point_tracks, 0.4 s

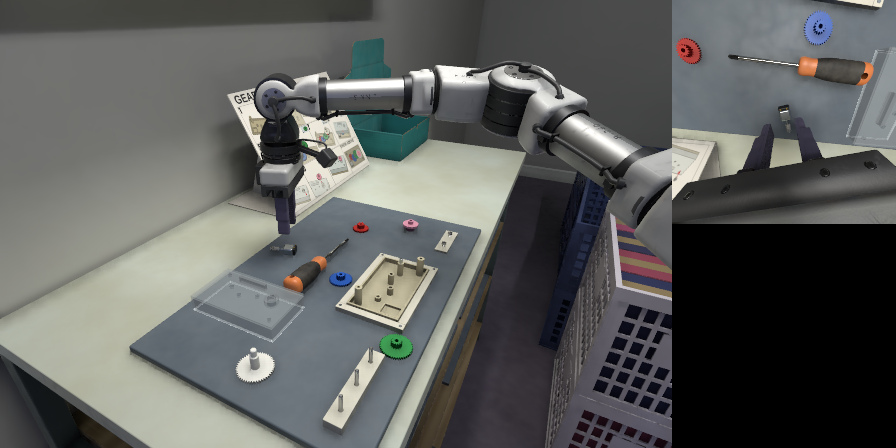R -90 -3 736, 1 89 46, -16 45 -88, 31. Camera 418, 0 -88 -47
0: (281.3, 158.6, 0.681)
1: (289.6, 215.3, 0.759)
2: (282.3, 227.8, 0.714)

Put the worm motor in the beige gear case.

0: (283.2, 180.5, 0.695)
1: (290.6, 233.7, 0.773)
2: (283.6, 247.2, 0.729)
